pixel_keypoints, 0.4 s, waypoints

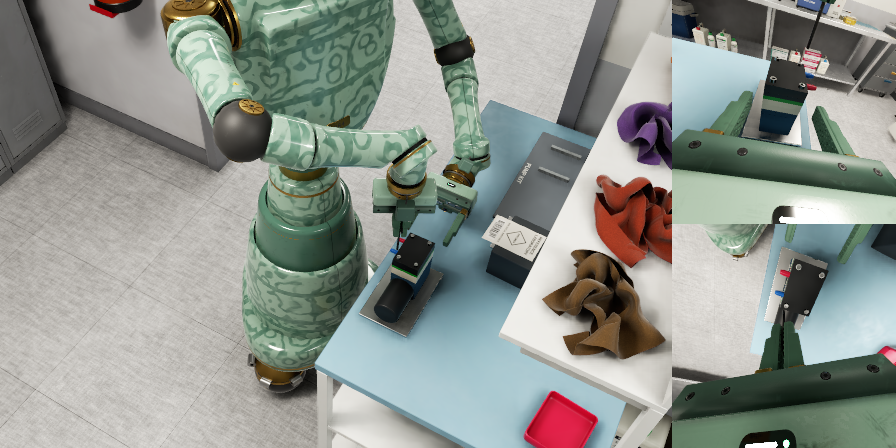R 121 10 1400, -1 63 77, 100 0 1, 3. L 191 15 1532, -49 80 -34, -86 -40 31, 76. Base. Camera 1296, 1 -63 -77

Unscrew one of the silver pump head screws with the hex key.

R570445502559508502569509502 L612449493 B500500500
